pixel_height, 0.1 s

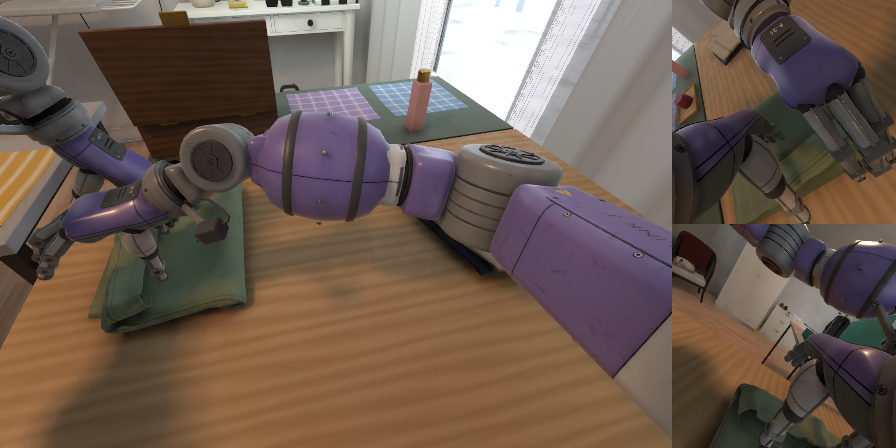R -290 309 224, -41 91 -10, -88 -42 -21, 96, tips 15 -12 123, 21 106 124, 4 106 125, -12 107 121. L -319 312 319, -36 93 -9, -90 -37 -22, 96, tips 16 13 123, 21 -101 126, 4 -106 125, -13 -107 121. Base. Head -16 45. Camera 385, 0 71 71, 100 0 0

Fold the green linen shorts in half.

R108272075t500500500i500501500m500500500r500500500 L124221071t500501500i500496498r500500500 B500500500
